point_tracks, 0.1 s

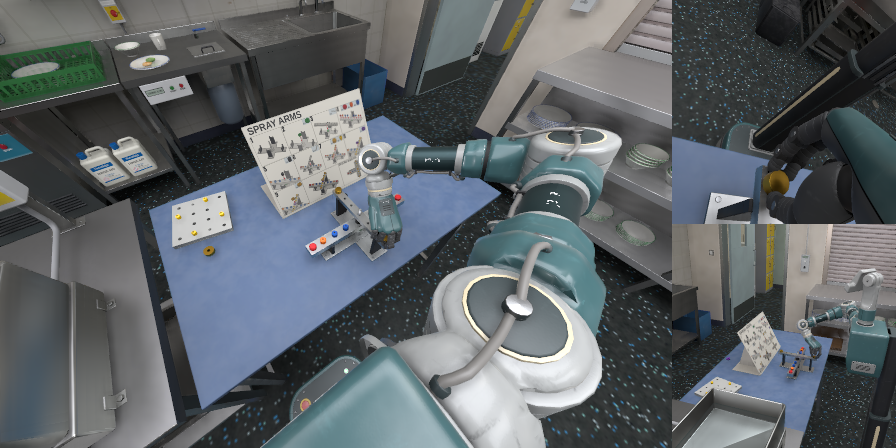R 138 37 630, 0 58 81, 26 78 -56, 15, tips 13 32 124, 25 61 125, 6 62 125, -10 40 61, -21 40 55. Base. Head -35 54. Camera 649, 0 -58 -82
0: (392.9, 209.2, 0.532)
1: (381.7, 231.2, 0.639)
2: (386.4, 241.3, 0.620)
3: (0.013, 0.032, 0.124)
4: (0.025, 0.061, 0.125)
5: (0.006, 0.062, 0.125)
6: (-0.010, 0.040, 0.061)
7: (-0.021, 0.040, 0.055)
base: (0.000, 0.000, 0.000)
head: (-0.607, 0.949)

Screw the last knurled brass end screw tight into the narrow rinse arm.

0: (393.0, 209.2, 0.532)
1: (383.9, 233.2, 0.635)
2: (384.0, 239.4, 0.623)
3: (0.019, 0.055, 0.115)
4: (0.022, 0.049, 0.121)
5: (0.005, 0.051, 0.120)
6: (-0.010, 0.040, 0.059)
7: (-0.021, 0.040, 0.053)
